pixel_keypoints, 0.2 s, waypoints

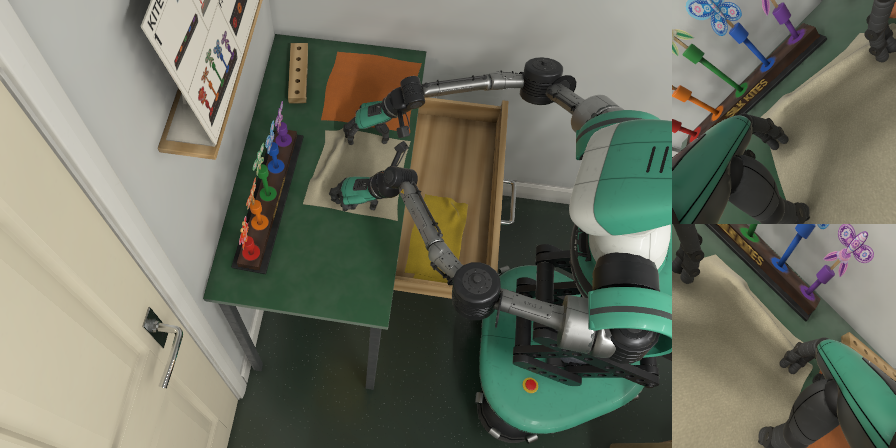R 87 -231 1807, 1 44 90, -100 -6 4, 75, tips 15 2 124, 24 92 125, 6 92 125, -10 40 66, -21 39 60. L 51 -57 1719, -1 45 89, 96 25 -12, 75, tips 15 -2 124, 24 -92 126, 6 -92 125, -10 -40 66, -22 -40 59. Base. Camera 2293, -2 -45 -89

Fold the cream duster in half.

R531334501546374501514372501t500500500i500500500m500499500r500500499l500500500 L519431501533473501501460501t500499500i500500500m500500500r500500500l500500500 B500500500
